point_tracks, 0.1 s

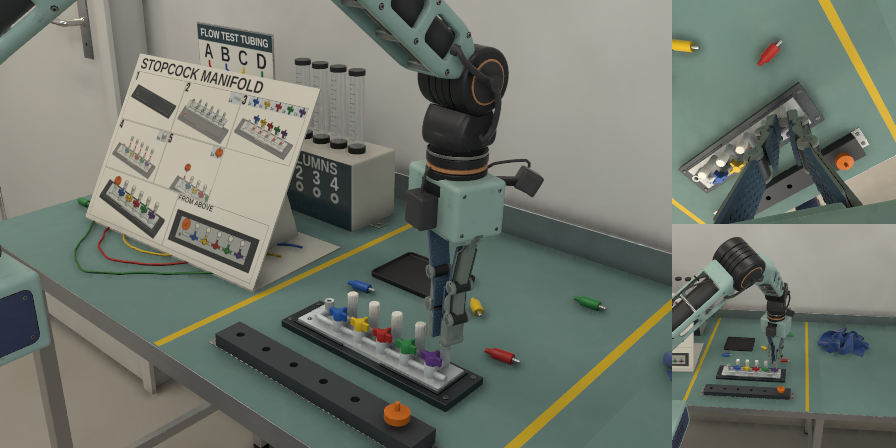R 124 112 861, 0 92 40, 43 36 -83, 12. Base. Camera 520, -1 -92 -40
0: (451.6, 224.5, 0.813)
1: (437.3, 315.4, 0.874)
2: (452.8, 328.7, 0.848)
base: (0.000, 0.000, 0.000)

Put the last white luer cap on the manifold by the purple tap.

0: (453.1, 226.5, 0.813)
1: (441.9, 319.8, 0.869)
2: (451.7, 328.2, 0.853)
